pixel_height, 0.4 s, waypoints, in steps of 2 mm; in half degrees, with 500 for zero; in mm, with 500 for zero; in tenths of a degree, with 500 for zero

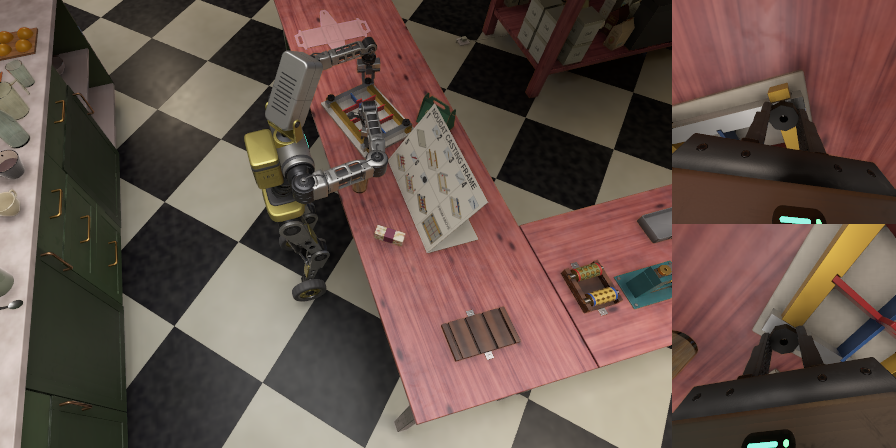R 92 1546 1308, 0 100 -1, 21 1 98, 35. L 109 1547 1706, 0 100 0, 100 0 5, 35. Base. Camera 2547, -3 87 49, 100 3 0

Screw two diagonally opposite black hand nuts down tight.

R367141500501601499490 L367080500500603500490 B500500500
